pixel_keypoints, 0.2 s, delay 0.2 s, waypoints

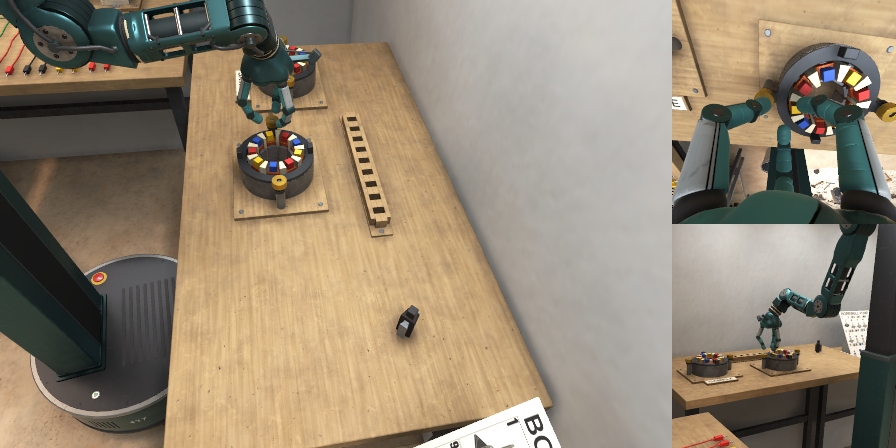R -134 -225 875, -5 63 78, -25 75 -62, 36, tips 0 -26 152, 23 13 152, -23 13 152. Base. Camera 665, 5 -62 -78

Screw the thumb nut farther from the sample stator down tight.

R433267477433337476443357484t500501500i500500500m501499500 B500500500
